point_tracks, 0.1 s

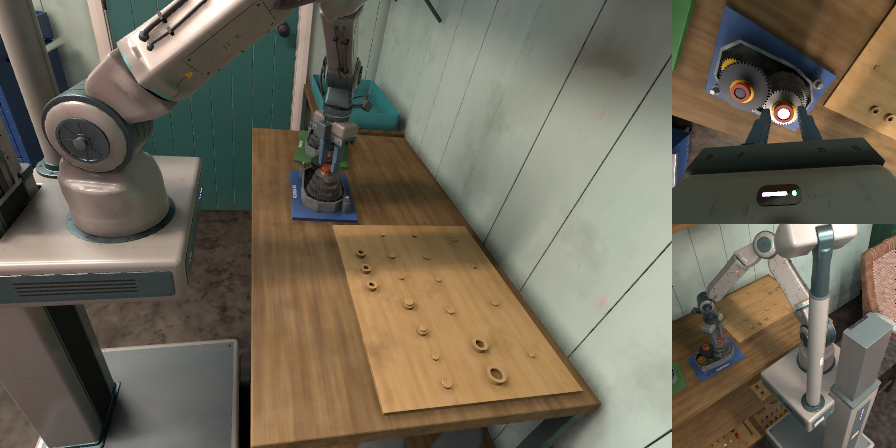R -17 -154 936, -15 79 59, 64 53 -55, 38. Base. Camera 1341, 15 -79 -59
0: (335.2, 116.9, 0.866)
1: (321.0, 157.5, 0.952)
2: (335.5, 167.6, 0.920)
base: (0.000, 0.000, 0.000)

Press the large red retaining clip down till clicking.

0: (334.6, 114.9, 0.860)
1: (320.4, 155.9, 0.947)
2: (335.1, 166.0, 0.915)
